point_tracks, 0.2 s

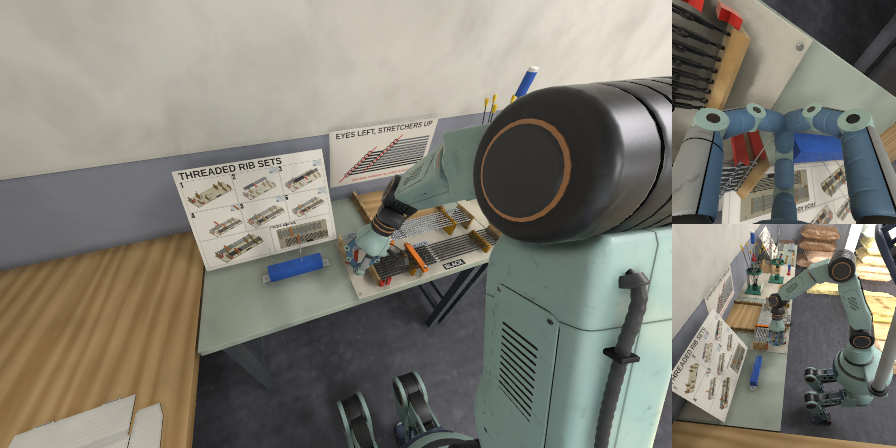R 56 125 638, -38 76 53, -87 -8 -49, 0, tips 0 -7 133, 6 4 134, -6 4 134. Base. Head -18 45. Camera 586, 0 -71 -71
0: (374.3, 236.5, 0.573)
1: (357.4, 267.0, 0.642)
2: (351.6, 267.1, 0.633)
3: (0.000, -0.007, 0.133)
4: (0.006, 0.004, 0.134)
5: (-0.006, 0.004, 0.134)
base: (0.000, 0.000, 0.000)
head: (-0.314, 0.785)

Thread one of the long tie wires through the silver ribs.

0: (373.4, 235.0, 0.578)
1: (356.8, 265.5, 0.647)
2: (350.9, 265.6, 0.637)
3: (0.000, -0.003, 0.131)
4: (0.000, 0.000, 0.129)
5: (-0.001, 0.000, 0.130)
head: (-0.313, 0.785)
